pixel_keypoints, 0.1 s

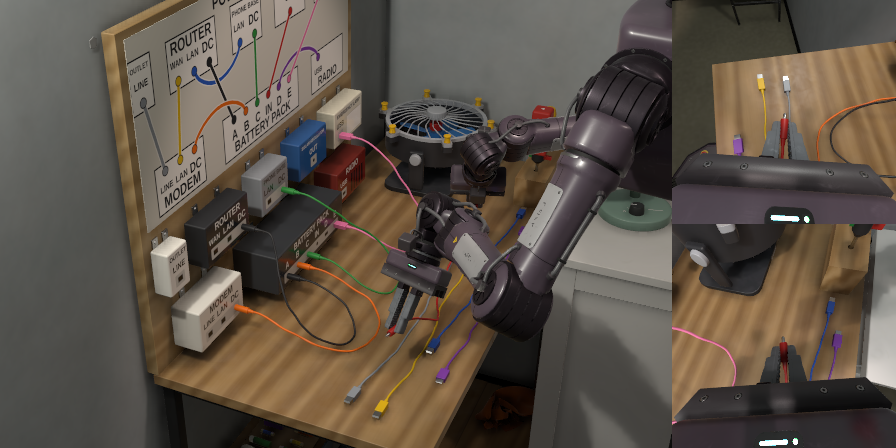R 299 -49 2046, 7 42 90, 99 5 -10, 10. L 105 176 1665, -37 93 5, -76 -33 56, 10. Base. Camera 1085, -1 -86 -50

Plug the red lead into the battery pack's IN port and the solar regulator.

R640413493627453492636453494 L587531505554618507562626510 B500500500
